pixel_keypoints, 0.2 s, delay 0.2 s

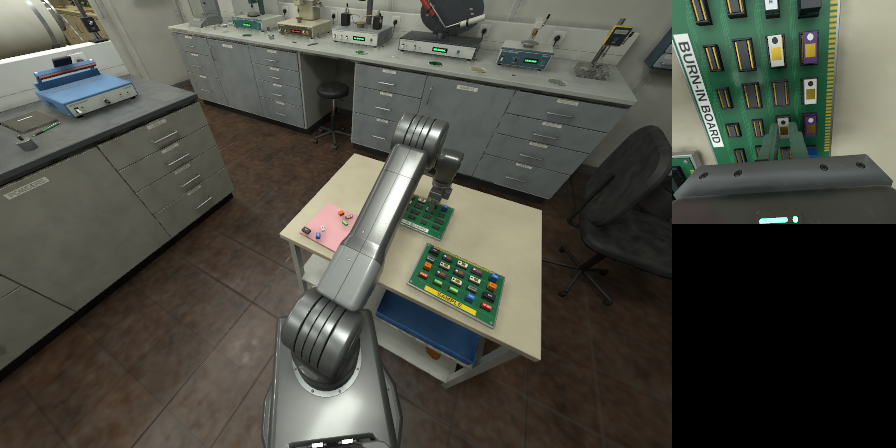R 392 -65 994, 0 66 75, 54 -63 56, 14. Base. Camera 736, 0 -66 -75

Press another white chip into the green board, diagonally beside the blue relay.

R603441499591480495596469503 B500500500
